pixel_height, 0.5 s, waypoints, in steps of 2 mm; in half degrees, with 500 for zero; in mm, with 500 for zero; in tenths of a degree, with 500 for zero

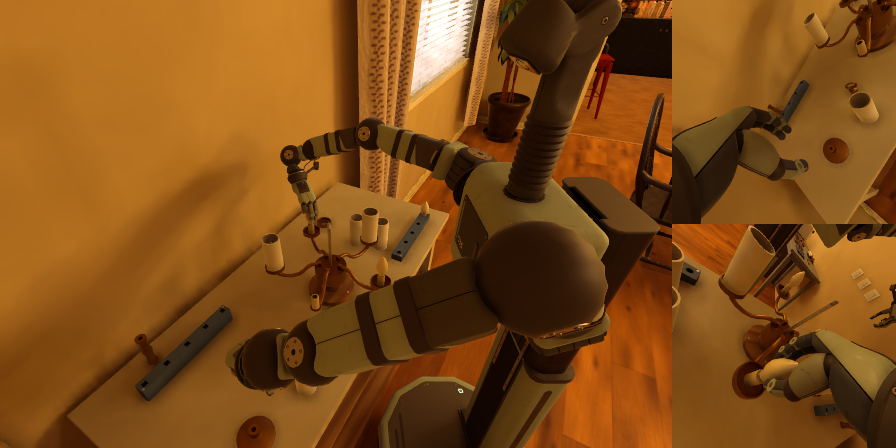R -100 675 958, 2 100 -2, 43 -3 -90, 25, tips 12 19 104, 21 56 105, 5 57 105, -8 36 47. L -139 553 315, 1 100 -1, 69 -2 -72, 42, tips 13 -12 104, 20 -66 106, 5 -67 106, -8 -34 55. Base. Camera 1642, -1 60 80, 100 2 0

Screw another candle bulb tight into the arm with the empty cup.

R310214484500629500485t502521494i498491498m500490497r500500500 L259376545500500500501t500500500i500500500m500500500r500500500 B500500500
